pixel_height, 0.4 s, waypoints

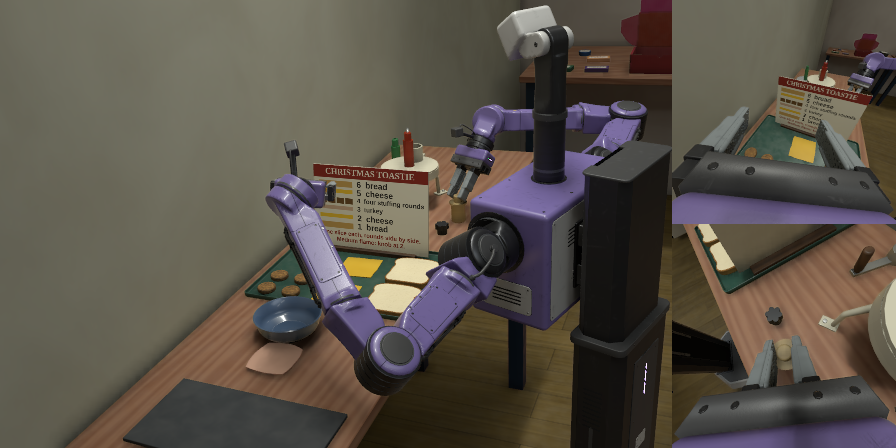R 237 770 1842, -49 74 -46, -68 0 73, 23. L -114 579 1492, 7 27 96, 99 13 -10, 94. Base. Camera 844, -4 41 91, 100 9 0

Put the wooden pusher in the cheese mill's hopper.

R457187089500500500477 L306186265
